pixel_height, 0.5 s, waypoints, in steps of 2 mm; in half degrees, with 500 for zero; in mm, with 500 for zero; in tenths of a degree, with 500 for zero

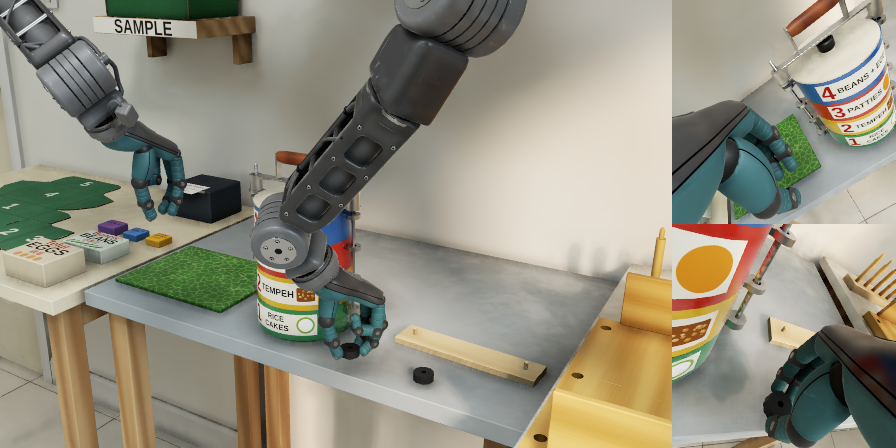R 20 497 913, 0 100 0, 88 0 47, 21, tips 15 27 124, 24 64 125, 7 63 125, -10 41 63. L -253 322 999, 0 100 0, -53 0 -85, 16, tips 15 -31 124, 24 -62 125, 6 -62 125, -10 -40 66. Base. Camera 1294, 0 33 95, 100 0 0

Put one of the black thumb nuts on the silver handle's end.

R314280451500500500485t501507499i499496499m500497499r500501497 L158207486500500500499t500500500i500500499m500500500r500500500 B500500500
